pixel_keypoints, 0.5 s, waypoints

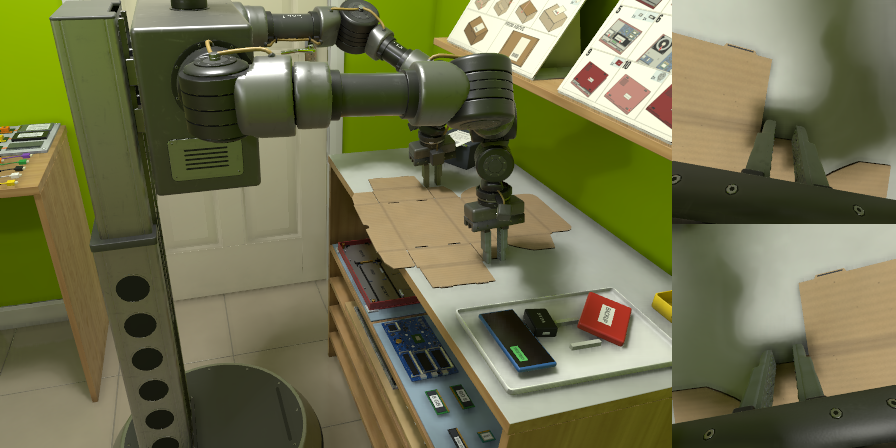R 332 66 1151, 12 91 39, -97 18 -13, 20. L 256 -114 1467, 10 78 62, 97 -22 11, 20. Base. Camera 633, 1 -87 -49

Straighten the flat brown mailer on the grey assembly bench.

R652462510662537511642543510 L590376504597432505581436503 B500500500
